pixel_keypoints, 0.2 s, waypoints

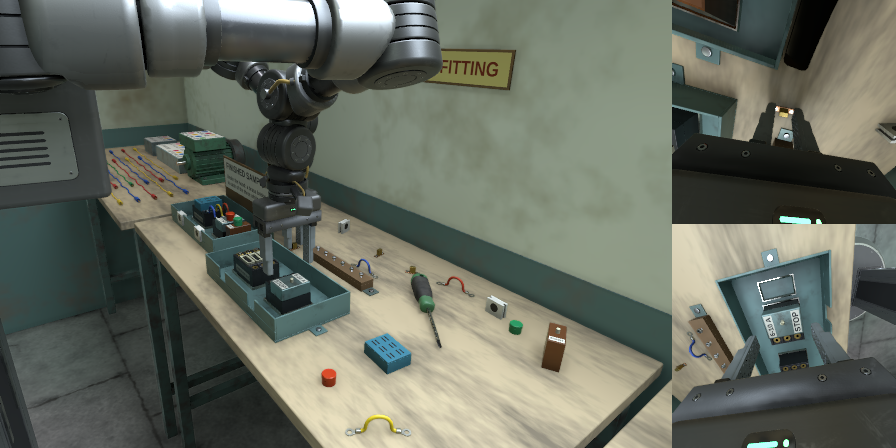R -85 67 807, -2 93 37, -80 20 -56, 73. L -100 41 1074, -2 93 37, 75 -24 62, 24. Camera 1272, 2 -93 -36

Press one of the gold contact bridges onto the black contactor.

R456448456469541447445554469 L456454500461523493454526507
